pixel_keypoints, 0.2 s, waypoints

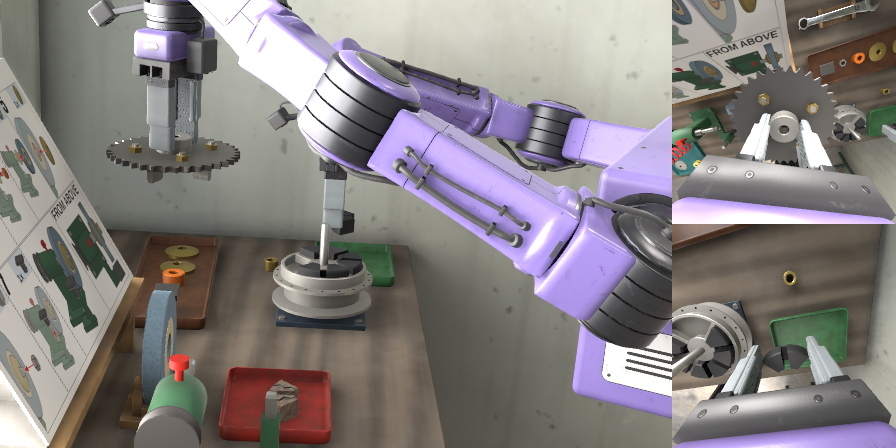R -4 -17 1639, -6 95 30, 0 -30 95, 62. L -185 -101 1279, -6 95 30, 43 -25 87, 38. Camera 585, 6 -95 -30

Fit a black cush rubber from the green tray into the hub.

R481333450475471453476448450 L341206499350357495327369502
